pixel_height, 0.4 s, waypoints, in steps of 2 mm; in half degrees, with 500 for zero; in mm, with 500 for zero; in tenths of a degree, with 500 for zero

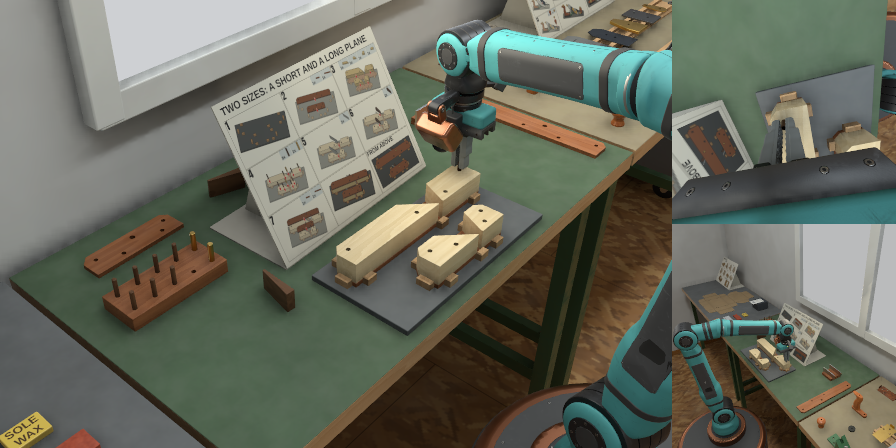R 227 797 1275, 3 100 1, 75 -2 -66, 7. Base. Camera 1730, 0 60 80, 100 1 0

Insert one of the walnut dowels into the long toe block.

R459163462500500500493 B500500500
